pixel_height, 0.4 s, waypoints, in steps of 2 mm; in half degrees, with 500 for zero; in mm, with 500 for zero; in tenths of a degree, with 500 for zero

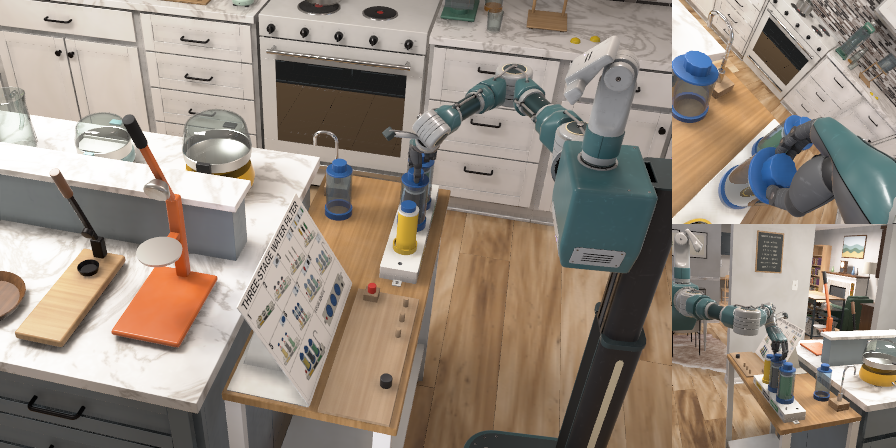R 232 1108 1702, 0 100 0, 1 0 100, 38, tips 15 20 125, 24 72 126, 6 73 126, -10 43 56, -22 42 51. Base. Camera 2185, 1 60 80, 100 -2 0

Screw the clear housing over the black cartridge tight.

R415172538500434500511t500496500i500507500m500506500r500498503l500499503
